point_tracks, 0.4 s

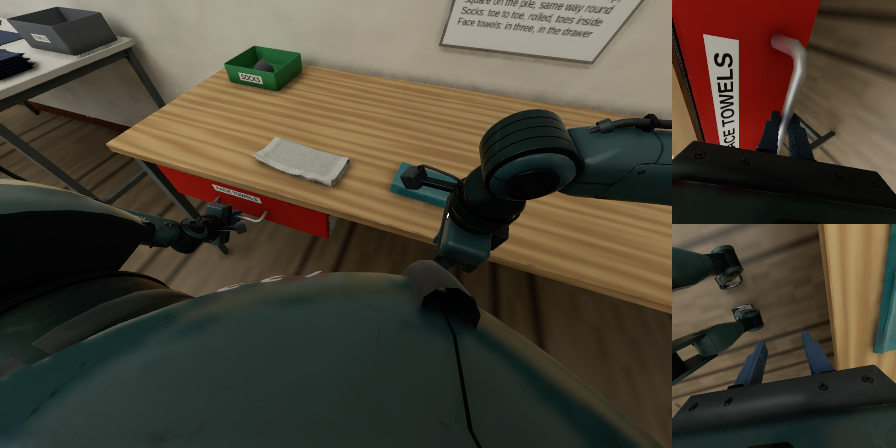R 172 50 377, 2 53 85, 40 -78 48, 48. L -314 -26 709, 10 -26 96, -22 94 28, 14. Base. Head 20 55. Camera 1270, 0 -57 -82
0: (472.6, 212.6, 0.275)
1: (433.3, 271.0, 0.361)
2: (440.6, 236.5, 0.393)
10: (212.0, 225.0, 0.594)
11: (235.3, 219.7, 0.714)
12: (236.3, 209.6, 0.704)
base: (0.000, 0.000, 0.000)
head: (0.348, 0.958)

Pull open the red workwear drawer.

0: (473.1, 213.0, 0.274)
1: (433.5, 271.3, 0.360)
2: (440.9, 236.7, 0.393)
10: (204.6, 233.8, 0.577)
11: (229.9, 224.9, 0.695)
12: (230.4, 218.7, 0.689)
